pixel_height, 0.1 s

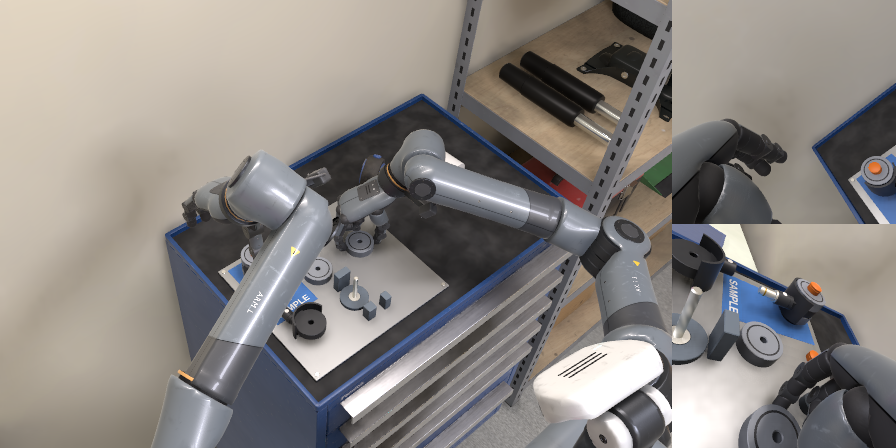R 78 1083 899, 0 100 1, -99 0 -13, 33, tips 16 10 124, 26 75 125, 6 44 74, -13 40 66. L -116 834 697, 0 100 0, 65 0 -76, 96, tips 17 13 122, 29 -106 123, 6 -107 125, -18 -107 121. Base. Camera 1100, 3 76 65, 100 -4 0

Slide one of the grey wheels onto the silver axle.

R356239017500500500484t503521498i499481496m500500497r500500497 L234233266 B500500500
